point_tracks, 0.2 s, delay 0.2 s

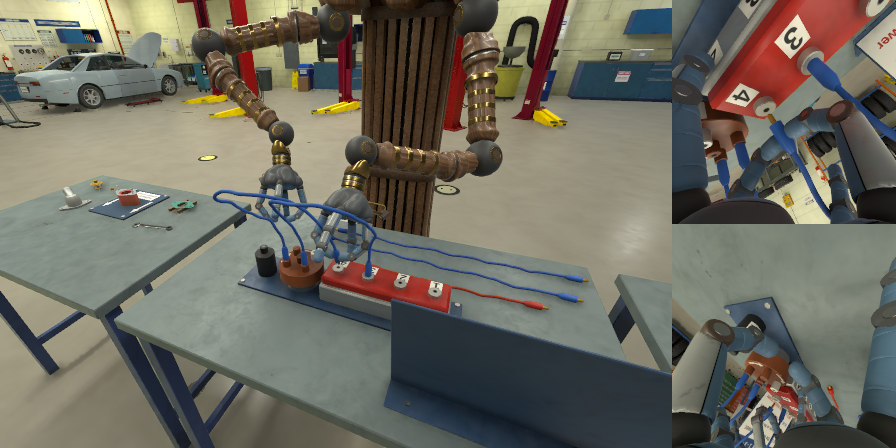R -172 -7 982, 1 100 -1, 100 -1 4, 26, tips 0 -23 163, 143 0 160, 0 23 163, -145 0 159. L 0 88 754, -23 97 -10, 92 18 -35, 10, tips 0 14 161, 116 0 177, 0 -15 161, -115 1 177. Base. Camera 592, -2 -86 -51
0: (281.0, 183.4, 0.984)
1: (274.2, 220.8, 0.981)
2: (288.6, 220.6, 0.983)
3: (0.000, -0.023, 0.163)
4: (0.143, 0.000, 0.160)
5: (0.000, 0.023, 0.163)
6: (-0.145, 0.000, 0.159)
10: (345.8, 212.0, 0.767)
11: (340.5, 260.2, 0.749)
12: (329.4, 257.6, 0.760)
13: (0.000, 0.014, 0.161)
14: (0.116, 0.000, 0.177)
15: (0.000, -0.015, 0.161)
16: (-0.115, 0.001, 0.177)
base: (0.000, 0.000, 0.000)

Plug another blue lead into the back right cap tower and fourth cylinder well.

0: (281.5, 183.5, 0.982)
1: (274.7, 220.9, 0.979)
2: (289.1, 220.8, 0.982)
4: (0.147, 0.000, 0.156)
6: (-0.147, 0.000, 0.157)
10: (346.5, 211.7, 0.767)
11: (339.3, 259.5, 0.751)
12: (331.9, 257.7, 0.758)
13: (0.000, 0.001, 0.151)
14: (0.116, 0.000, 0.176)
15: (0.000, 0.007, 0.143)
16: (-0.115, 0.000, 0.177)
